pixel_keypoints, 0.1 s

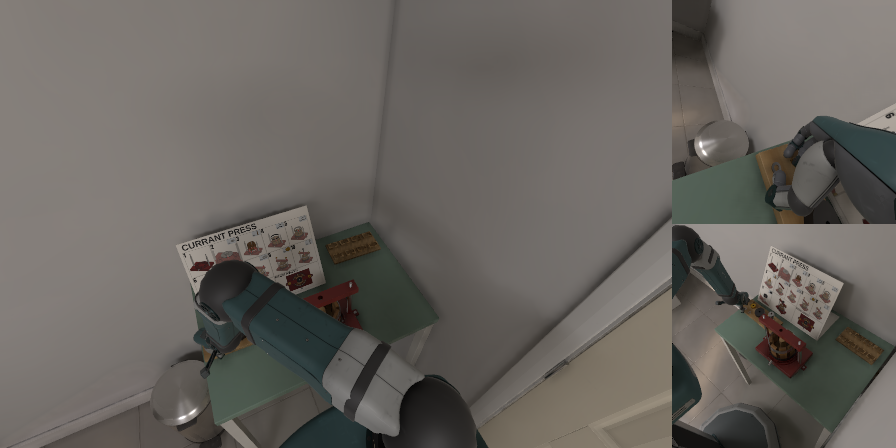R -380 391 1002, 0 69 72, -83 -40 38, 12, tips 17 28 106, 17 67 108, 6 43 75. Base. Camera 1014, 0 -69 -72

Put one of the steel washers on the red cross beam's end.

R366664509382693508374685508t500500499i500500500m500500499 B500500500
